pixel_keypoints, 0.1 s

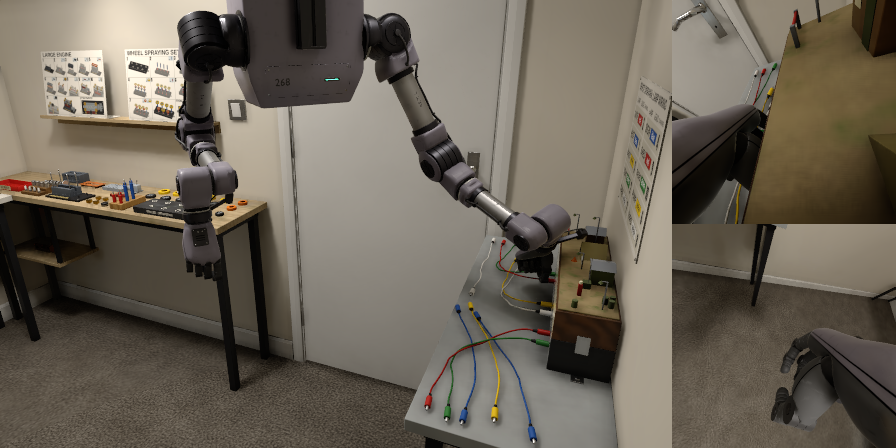R -307 114 1159, -20 67 72, 37 73 -58, 10, tips 15 29 108, 22 64 109, 5 44 74, -11 40 66, -27 38 60. L 551 155 1283, 19 95 24, 6 24 -97, 0, tips 13 -40 107, 21 -53 111, 5 -45 63, -12 -43 56, -28 -40 51. Base. Camera 646, -3 -93 -35

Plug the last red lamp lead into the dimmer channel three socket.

R375521499372561501375578497t500500500i500500500m500500500r500500500l500500500 L703522495709587495705583495t504494497i499511493m500500500r500500500l500500500 B500500500
